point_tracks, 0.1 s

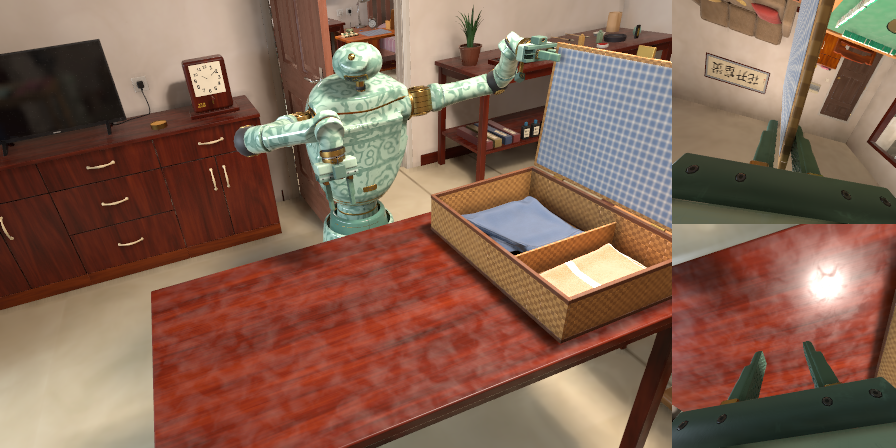R 17 -60 1303, 18 93 32, 94 -26 21, 50. L 647 -482 1355, 35 45 -82, 94 -20 29, 18. Base. Camera 1596, -10 -85 -51
0: (333.3, 159.5, 1.264)
1: (329.4, 204.7, 1.296)
2: (353.0, 198.4, 1.310)
10: (530.4, 49.8, 1.454)
11: (564.3, 55.3, 1.361)
12: (553.7, 56.6, 1.350)
base: (0.000, 0.000, 0.000)

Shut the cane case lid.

0: (333.1, 159.5, 1.264)
1: (329.3, 204.7, 1.296)
2: (352.9, 198.4, 1.310)
10: (523.8, 50.4, 1.447)
11: (557.6, 55.5, 1.353)
12: (546.7, 57.8, 1.343)
